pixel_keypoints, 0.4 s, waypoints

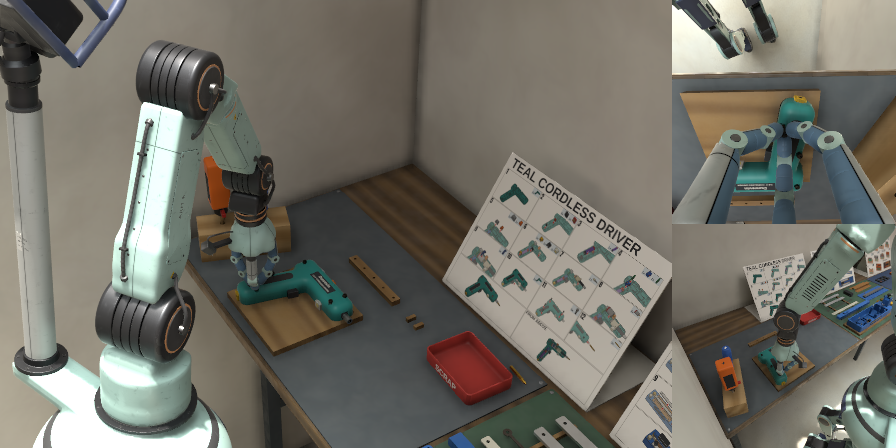R -157 108 1865, 0 80 60, 0 -60 80, 5, tips 0 -10 146, 9 6 148, -8 5 147. Base. Camera 1263, 0 -80 -59

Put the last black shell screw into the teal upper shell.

R415510501418588502419578500t500504498i494497497m506497497 B500500500
